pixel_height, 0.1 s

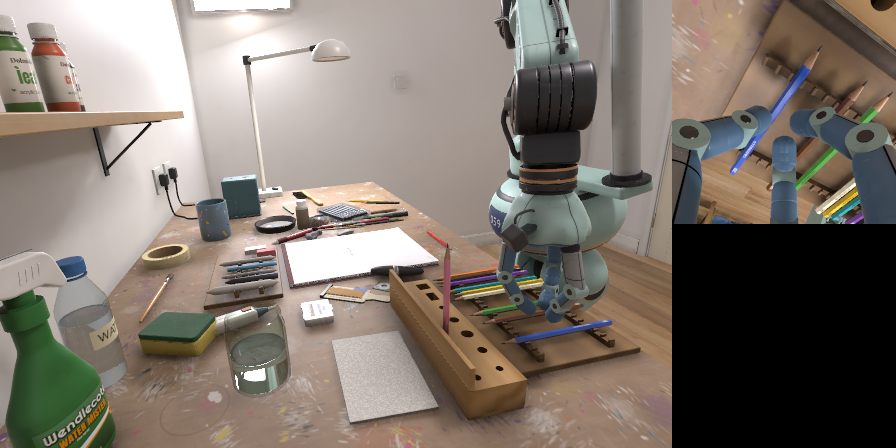R 246 263 427, 3 100 -5, -23 5 97, 15, tips 0 -19 147, 11 7 147, -12 7 146. Base. Camera 328, -2 30 95, 100 7 0

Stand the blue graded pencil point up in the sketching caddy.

R545305061515504504501m500500500 B500500500
